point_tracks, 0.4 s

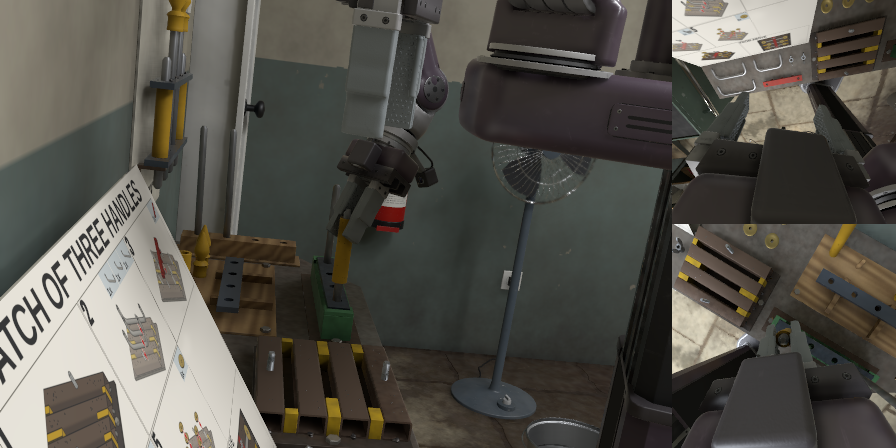R 13 7 1045, -46 87 -16, -70 -25 67, 21. L 35 -82 588, -14 96 23, 29 -18 94, 94. Camera 386, 13 -97 -23
0: (384.7, 152.1, 1.065)
1: (355.2, 232.2, 1.032)
2: (333.7, 224.6, 1.059)
10: (405.5, -51.0, 0.561)
11: (396.5, 111.0, 0.642)
12: (361.5, 118.2, 0.535)

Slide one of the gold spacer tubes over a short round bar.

0: (382.8, 171.6, 1.072)
1: (348.0, 249.8, 1.045)
2: (337.3, 245.7, 1.059)
10: (405.4, -50.9, 0.561)
11: (396.5, 111.1, 0.642)
12: (361.5, 118.4, 0.535)
